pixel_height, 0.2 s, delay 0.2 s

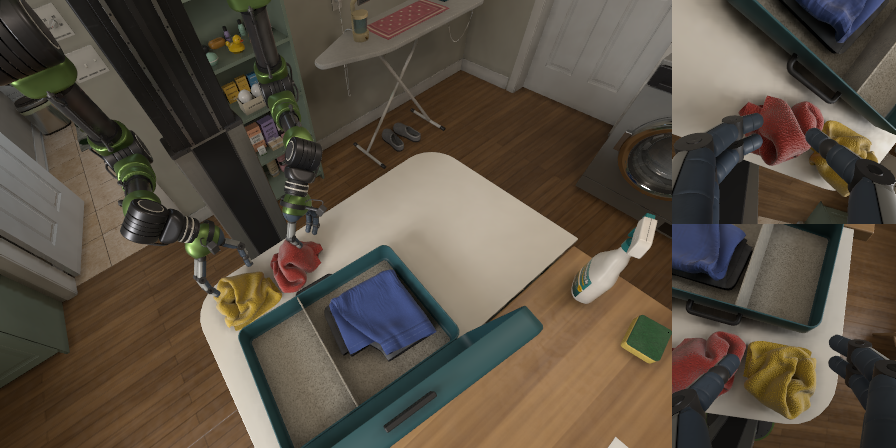R -358 683 361, 28 88 -38, -63 -13 -76, 90, tips 0 -54 146, 12 52 147, -12 53 147. L -186 731 496, 0 98 -19, -48 -17 -86, 42, tips 0 31 146, 12 -29 147, -12 -29 147. Base. Camera 895, -11 81 58, 99 13 0

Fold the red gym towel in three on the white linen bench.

R230275212500500500501t500500500i500500500m500500500 L308239141507537494478t500481494i500513497m500514497 B500500500
